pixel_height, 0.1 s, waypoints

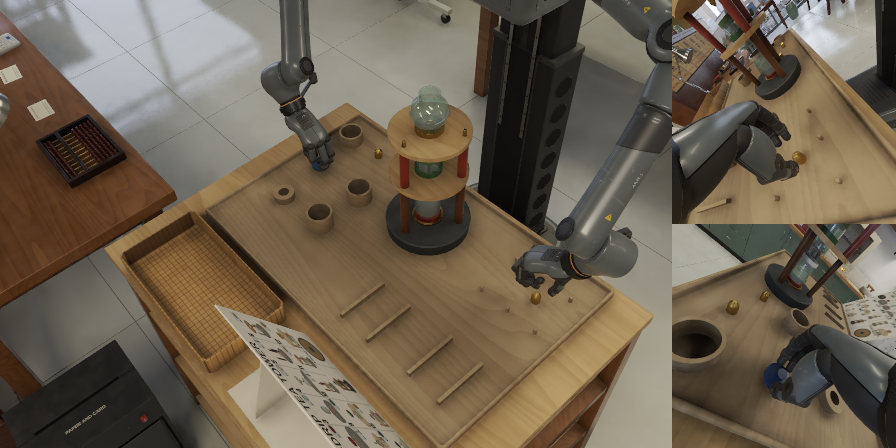R -144 1134 1205, 0 100 0, 59 0 -81, 27, tips 17 25 123, 26 69 125, 6 69 124, -13 40 66. L 310 1105 769, 0 100 0, 77 0 -64, 33, tips 17 -22 124, 26 -72 125, 6 -71 125, -13 -40 67. Base. Camera 1173, -7 75 65, 100 9 0

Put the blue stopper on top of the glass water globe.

R318157040500499500489t500504500i499492500m500492500r500500500 L540283069500500500499t500500500i500501499m500500501r500500498 B500500500
